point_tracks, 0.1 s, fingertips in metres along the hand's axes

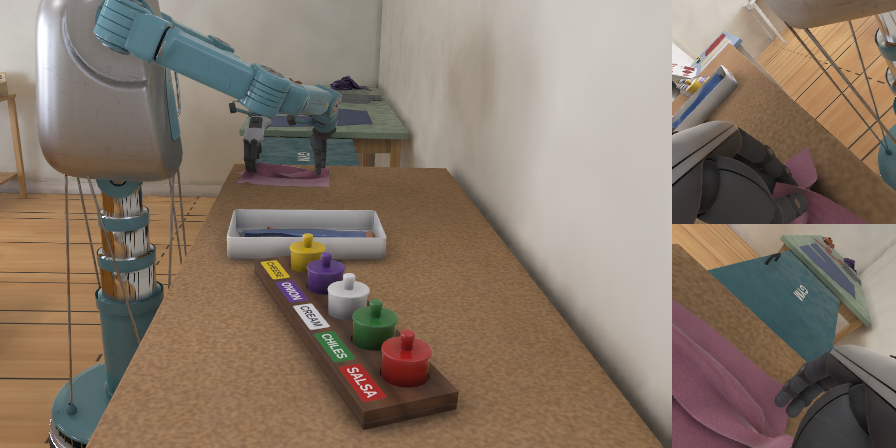R -47 -158 1784, -3 95 32, 1 -32 95, 50, tips 15 14 125, 21 79 126, 4 80 125. L -229 -155 1775, -3 95 32, 1 -32 95, 0, tips 21 -46 122, 21 -61 124, 8 -48 126. Base. Camera 458, 3 -95 -32
0: (318.7, 122.1, 1.745)
1: (317.4, 168.6, 1.751)
2: (318.3, 162.5, 1.817)
3 thumb: (0.015, 0.014, 0.125)
4 index: (0.021, 0.079, 0.126)
5 middle: (0.004, 0.080, 0.125)
10: (250.9, 122.7, 1.736)
11: (252.0, 165.4, 1.784)
12: (251.0, 167.2, 1.765)
13 thumb: (0.021, -0.046, 0.122)
14 index: (0.021, -0.061, 0.124)
15 middle: (0.008, -0.048, 0.126)
base: (0.000, 0.000, 0.000)

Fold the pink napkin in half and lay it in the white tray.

0: (317.0, 125.6, 1.750)
1: (315.8, 172.1, 1.755)
2: (316.7, 165.9, 1.822)
4 index: (0.021, 0.079, 0.125)
5 middle: (0.004, 0.079, 0.125)
13 thumb: (0.018, -0.061, 0.114)
14 index: (0.020, -0.051, 0.120)
15 middle: (0.005, -0.039, 0.121)
